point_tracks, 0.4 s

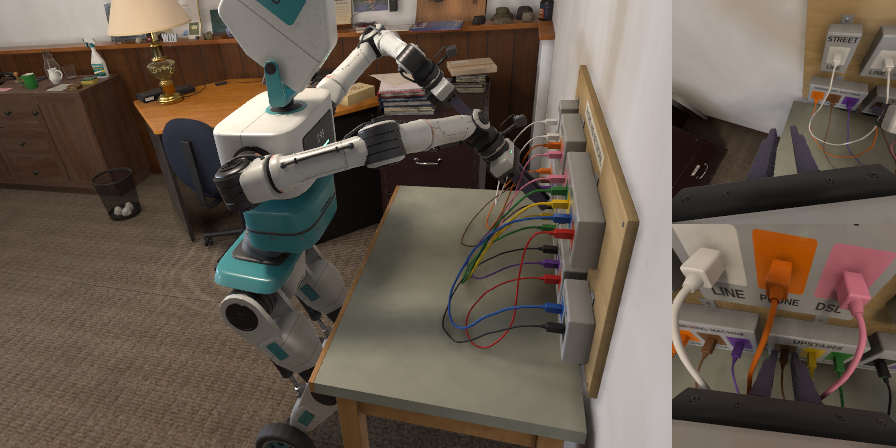R 505 -56 1215, 71 68 17, -31 52 -79, 25. L 386 -292 1395, 74 52 41, 12 51 -85, 25. Base. Camera 769, -11 -85 -52
0: (510.0, 165.4, 1.195)
1: (541.9, 195.5, 1.233)
2: (542.4, 204.4, 1.198)
10: (444.7, 91.6, 1.346)
11: (475.6, 121.4, 1.376)
12: (469.9, 116.2, 1.414)
base: (0.000, 0.000, 0.000)

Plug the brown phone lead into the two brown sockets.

0: (486.4, 147.4, 1.189)
1: (519.2, 178.1, 1.227)
2: (519.0, 186.5, 1.192)
